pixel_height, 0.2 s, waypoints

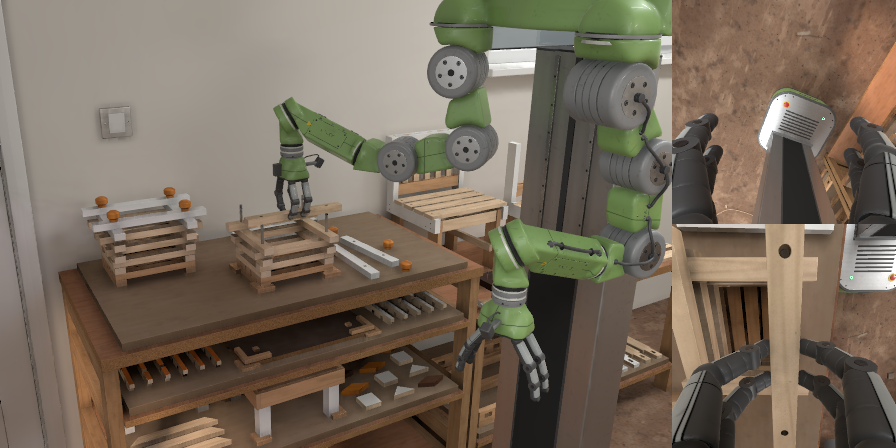R -108 549 1686, 1 100 1, 52 0 -85, 22, tips 19 -18 146, 18 20 146, -18 19 146, -18 -19 146. L 306 660 1074, 0 100 0, -77 0 64, 126, tips 18 74 147, 18 -74 147, -18 -74 147, -18 74 147. Base. Camera 770, 0 33 95, 100 -1 0

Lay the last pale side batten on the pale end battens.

R293214210500500500485t500520491i500472487m500471487r500527487 L500374110 B500500500
